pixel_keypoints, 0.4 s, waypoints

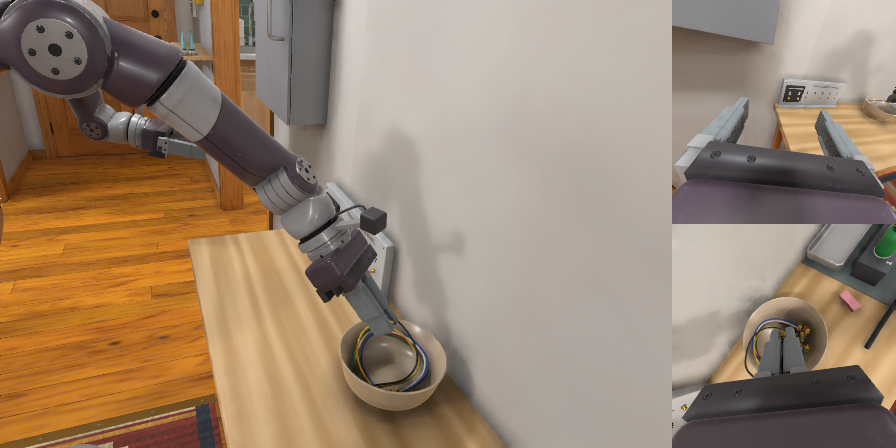R 63 131 603, 56 82 13, -40 41 -82, 7. L -289 -172 989, 97 20 15, 6 42 -91, 94. Base. Camera 499, 7 -89 -45

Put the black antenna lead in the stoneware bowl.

R513606474554712488548727497 L313363500 B500500500
